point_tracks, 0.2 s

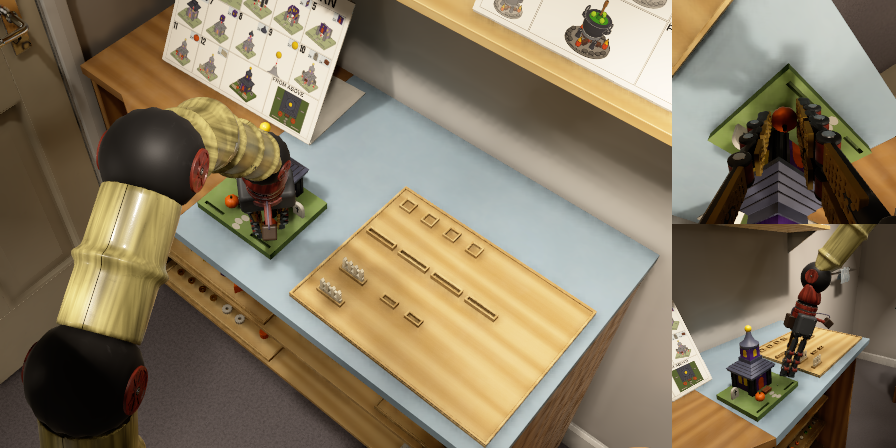R -119 -3 1558, -3 35 94, -99 12 -8, 26. Base. Camera 1305, 0 -61 -80
0: (266.2, 196.2, 1.445)
1: (281.6, 219.6, 1.560)
2: (256.4, 222.7, 1.556)
base: (0.000, 0.000, 0.000)

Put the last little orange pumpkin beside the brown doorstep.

0: (258.9, 192.6, 1.463)
1: (272.7, 215.8, 1.577)
2: (250.3, 218.8, 1.573)
